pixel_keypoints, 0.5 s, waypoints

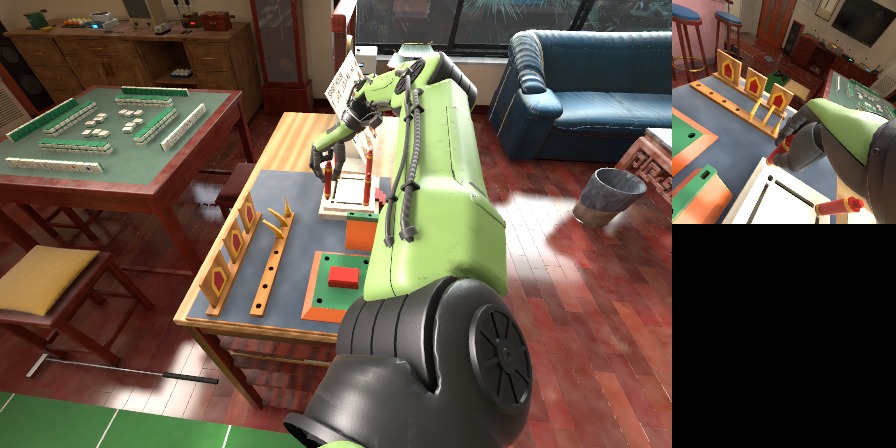R -20 -124 761, -2 82 57, -100 -1 -2, 12, tips 15 32 125, 24 58 126, 7 59 125, -10 41 60. Base. Head -62 46. Camera 609, -1 -70 -72

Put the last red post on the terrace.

R496364527499429531492429533t501507499i499496499m500497499r500500500 B500500500
